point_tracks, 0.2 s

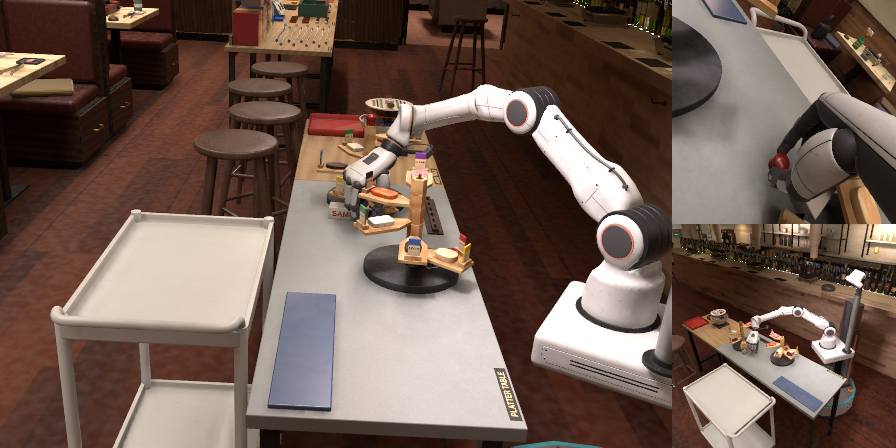R 80 -13 2000, -5 92 39, -87 14 -46, 9, tips 21 43 176, 23 86 178, 9 61 101, -14 57 90, -30 56 81. Base. Camera 789, 5 -92 -39
0: (367.5, 176.4, 1.954)
1: (369.0, 217.6, 2.007)
2: (359.8, 219.1, 1.993)
3: (0.021, 0.043, 0.176)
4: (0.023, 0.086, 0.178)
5: (0.009, 0.061, 0.101)
6: (-0.014, 0.057, 0.090)
7: (-0.030, 0.056, 0.081)
base: (0.000, 0.000, 0.000)

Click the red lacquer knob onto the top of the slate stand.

0: (367.5, 175.8, 1.953)
1: (367.6, 217.2, 2.004)
2: (361.3, 218.2, 1.995)
3: (0.026, 0.081, 0.161)
4: (0.029, 0.049, 0.161)
5: (0.009, 0.061, 0.096)
6: (-0.014, 0.057, 0.086)
7: (-0.029, 0.057, 0.077)
